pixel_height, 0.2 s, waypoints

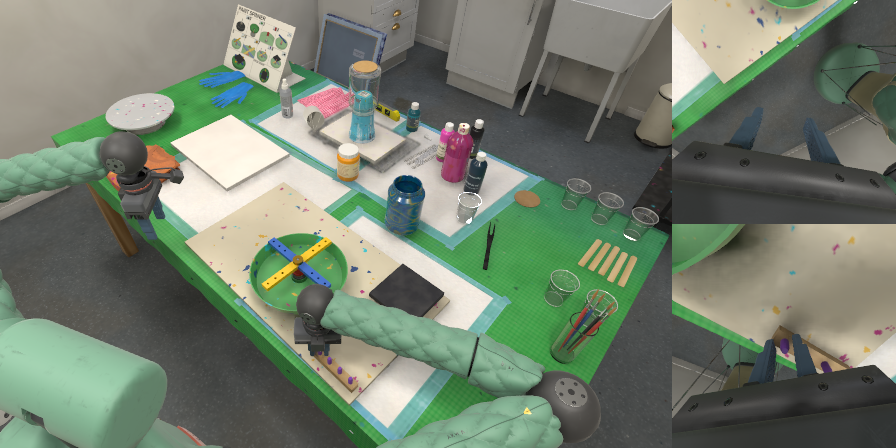R -45 1017 536, 0 100 0, 100 0 1, 24. L -432 744 718, 1 100 0, 0 0 -100, 57. Base. Camera 1061, 0 72 69, 100 0 0

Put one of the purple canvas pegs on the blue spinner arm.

R319349044500500500476 L155223317500500500500 B500500500
